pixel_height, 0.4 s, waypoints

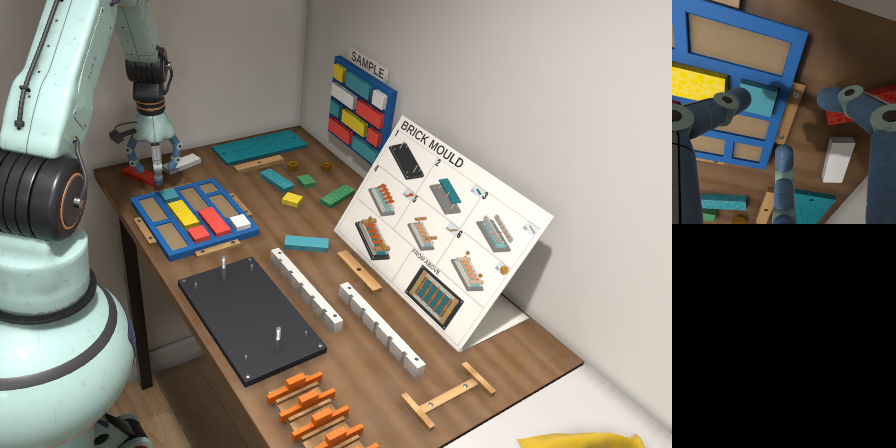R -339 765 1222, 1 100 -1, -32 1 95, 62, tips 0 -39 146, 34 20 146, -34 20 146. Base. Camera 844, 5 58 81, 100 -9 0

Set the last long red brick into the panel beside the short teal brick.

R139156064500474501501t500500500i500500500m500501500 B500500500
